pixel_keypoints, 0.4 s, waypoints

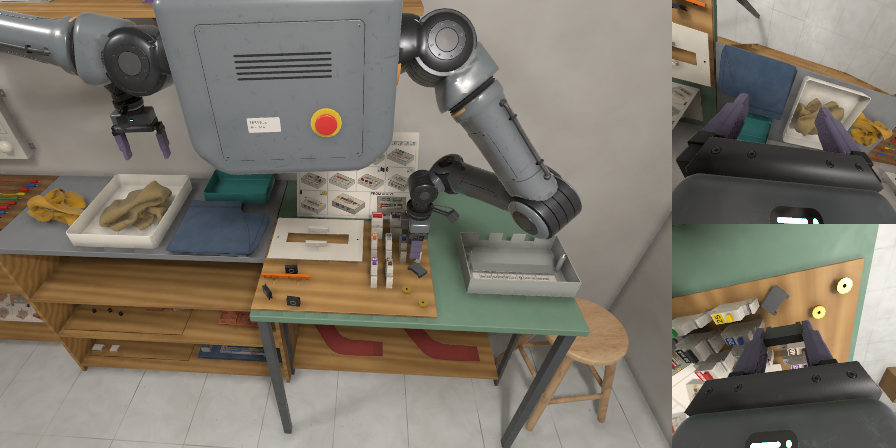R 222 66 1163, 2 76 65, -7 65 -76, 49. L -509 -191 1101, 3 77 64, -100 3 0, 94. Base. Camera 926, -3 -77 -64

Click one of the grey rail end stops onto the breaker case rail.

R642480499632519496635540502 L296331500 B500500500
